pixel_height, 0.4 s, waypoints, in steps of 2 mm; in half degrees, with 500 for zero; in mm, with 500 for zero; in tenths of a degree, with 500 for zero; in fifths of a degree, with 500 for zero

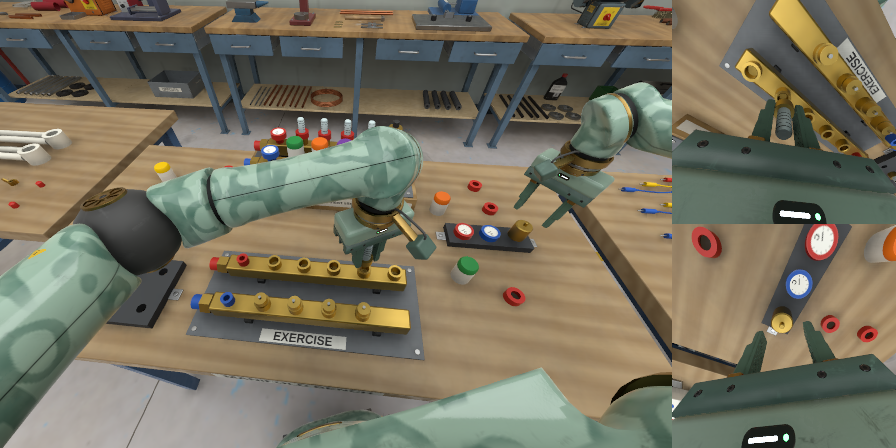R 421 398 367, -1 100 0, -56 0 83, 52. L 54 391 251, -2 100 2, -92 -1 -40, 26. Base. Head -14 50. Camera 1381, 0 77 64, 100 0 0

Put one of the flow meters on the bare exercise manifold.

R534211492500500500500 L366256494500500499491 B500500500
